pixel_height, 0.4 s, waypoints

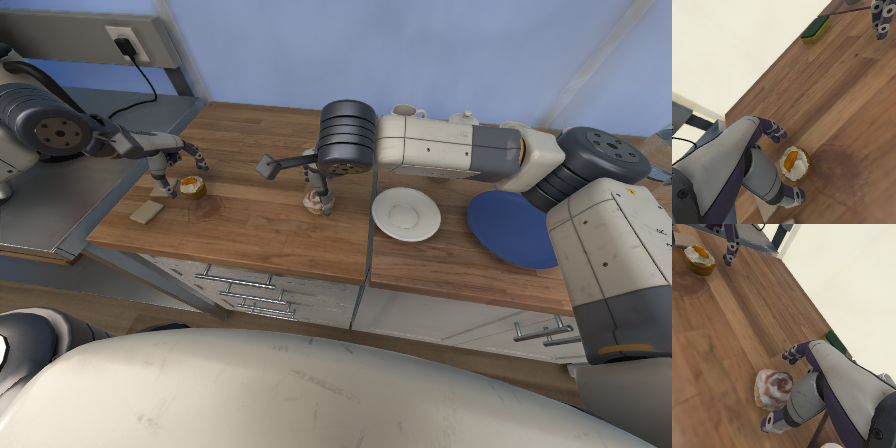R -39 366 334, 0 100 0, -36 0 93, 92, tips 15 -6 124, 24 101 125, 6 100 125, -10 40 66, -22 39 60. L -341 365 376, 0 100 0, -35 0 -94, 80, tips 15 1 124, 24 -94 126, 7 -94 125, -10 -40 66, -22 -39 59. Base. Camera 413, 0 83 56, 100 0 0

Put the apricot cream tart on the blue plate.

R318200018499500500501t500499500i500500500m500501500r500501501l501500501 L193186019500500500499t500500500i500500500m500500500r500501500l500499499
